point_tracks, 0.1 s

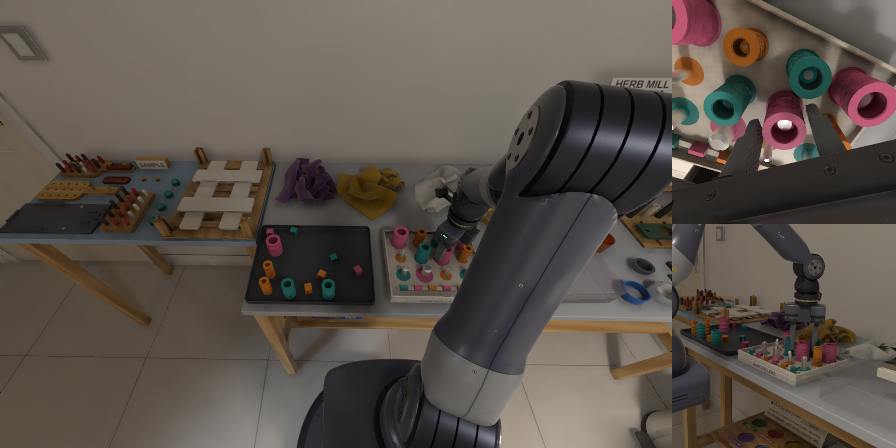R 290 68 734, 0 64 77, 78 -48 40, 48. Base. Head 0 50. Camera 1472, 0 -64 -77
0: (460.1, 219.3, 0.642)
1: (436.3, 255.5, 0.721)
2: (452.1, 242.3, 0.748)
base: (0.000, 0.000, 0.000)
head: (-0.001, 0.877)

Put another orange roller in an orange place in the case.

0: (461.7, 215.8, 0.634)
1: (437.5, 252.9, 0.712)
2: (453.5, 239.6, 0.739)
